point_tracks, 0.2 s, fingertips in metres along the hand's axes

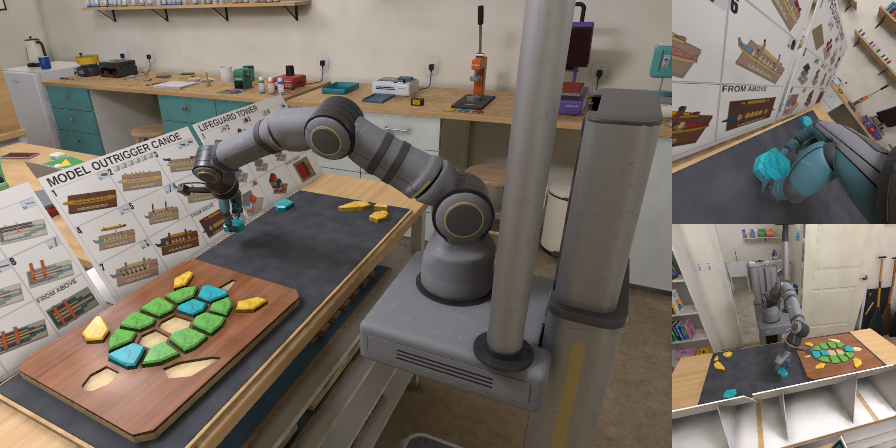R -248 -4 1207, 4 90 44, 17 -44 88, 23, tips 13 14 104, 13 62 105, 5 38 53. Base. Camera 589, -4 -90 -44
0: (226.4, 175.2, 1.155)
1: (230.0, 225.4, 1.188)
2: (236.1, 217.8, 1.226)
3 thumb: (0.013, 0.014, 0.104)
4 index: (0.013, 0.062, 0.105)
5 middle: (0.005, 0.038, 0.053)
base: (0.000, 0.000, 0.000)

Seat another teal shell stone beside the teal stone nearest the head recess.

0: (216.6, 181.1, 1.103)
1: (224.1, 231.7, 1.144)
2: (223.9, 226.6, 1.168)
3 thumb: (0.014, 0.029, 0.102)
4 index: (0.015, 0.048, 0.102)
